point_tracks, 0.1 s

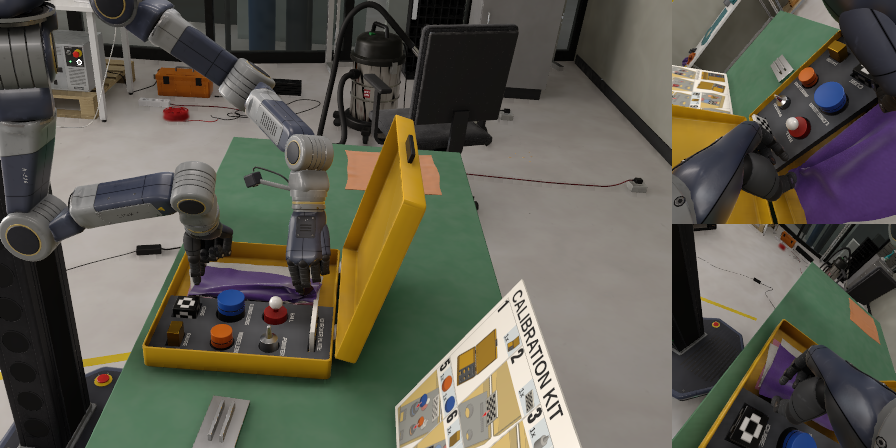R -253 91 1211, -10 92 38, 5 -37 93, 9, tips 15 30 124, 15 64 126, 7 44 74, -10 40 66, -21 39 59. L -64 106 1209, 2 77 64, 5 -64 77, 9, tips 15 -30 124, 15 -64 126, 7 -44 75, -9 -40 66, -21 -39 60. Base. Camera 771, 6 -86 -50
0: (199.5, 212.1, 1.166)
1: (196.3, 275.7, 1.198)
2: (200.0, 268.8, 1.224)
3: (0.015, 0.030, 0.124)
4: (0.015, 0.064, 0.126)
5: (0.007, 0.044, 0.074)
6: (-0.010, 0.040, 0.066)
7: (-0.021, 0.039, 0.059)
10: (296.7, 230.9, 1.133)
11: (301.3, 274.8, 1.220)
12: (299.9, 285.8, 1.198)
13: (0.015, -0.030, 0.124)
14: (0.015, -0.064, 0.126)
15: (0.007, -0.044, 0.075)
16: (-0.009, -0.040, 0.066)
17: (-0.021, -0.039, 0.060)
base: (0.000, 0.000, 0.000)

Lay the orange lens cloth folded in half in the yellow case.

0: (199.8, 203.9, 1.166)
1: (196.6, 267.7, 1.198)
2: (200.3, 261.0, 1.224)
3: (0.015, 0.029, 0.124)
4: (0.015, 0.065, 0.126)
7: (-0.021, 0.040, 0.059)
10: (297.4, 222.8, 1.132)
11: (301.8, 267.3, 1.220)
12: (300.4, 278.3, 1.198)
13: (0.015, -0.029, 0.124)
14: (0.015, -0.064, 0.125)
15: (0.006, -0.044, 0.074)
17: (-0.021, -0.039, 0.059)
